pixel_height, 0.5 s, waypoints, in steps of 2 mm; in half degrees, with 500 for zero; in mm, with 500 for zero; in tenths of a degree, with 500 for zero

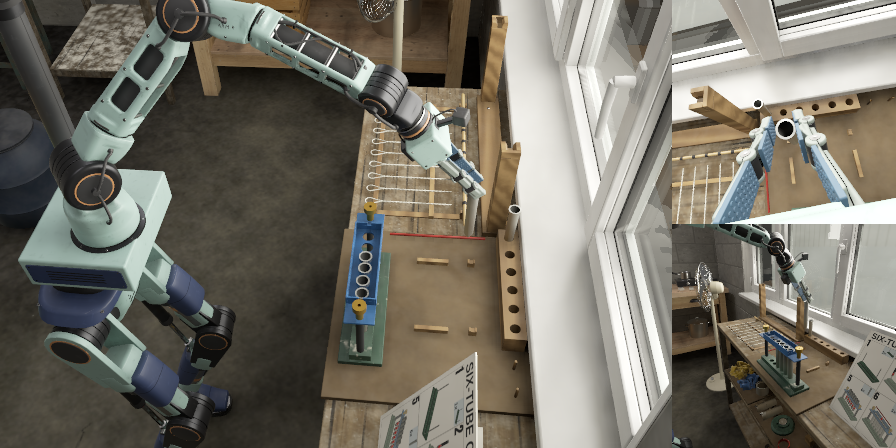R 224 915 920, 62 78 -1, -1 0 -100, 26. Base. Camera 2017, -3 74 67, 100 4 0

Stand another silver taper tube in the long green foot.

R384176576500509501492 B500500500
